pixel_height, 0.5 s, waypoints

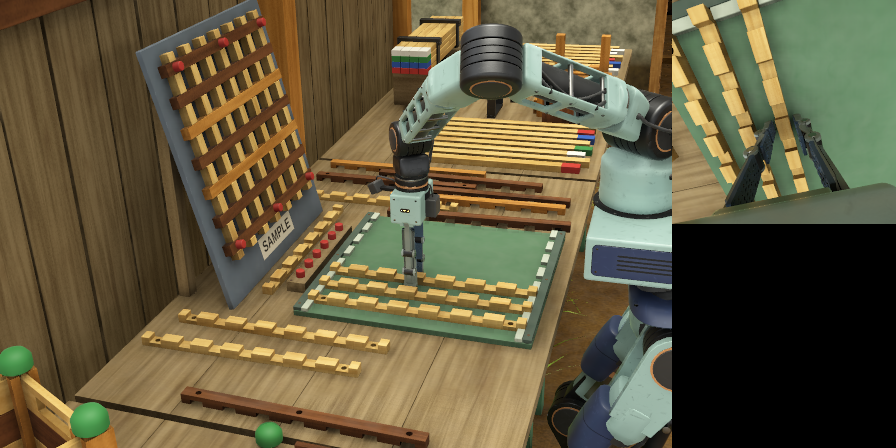R 108 837 1562, 0 100 -1, 35 0 94, 34. Base. Camera 873, -2 42 91, 100 6 0

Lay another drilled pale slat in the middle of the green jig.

R406254079 B500500500
